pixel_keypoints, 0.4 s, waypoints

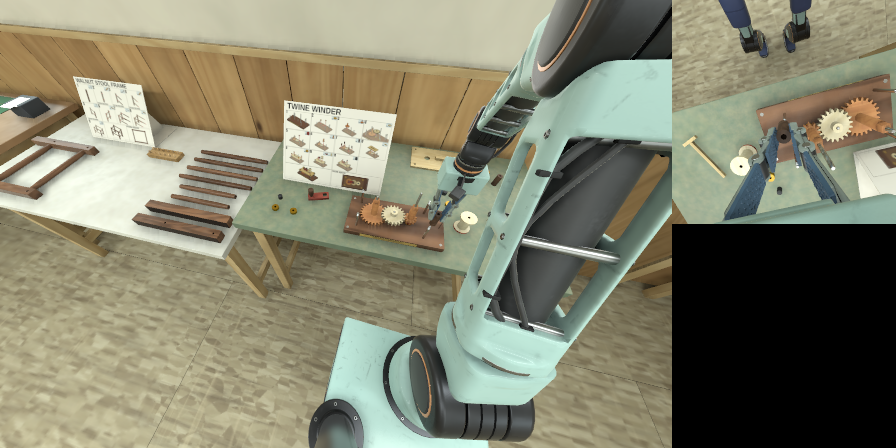R 306 -30 669, 0 57 82, -97 -20 14, 21. Base. Camera 692, 0 -57 -82

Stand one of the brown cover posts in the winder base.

R612456555599496549592494545 B500500500
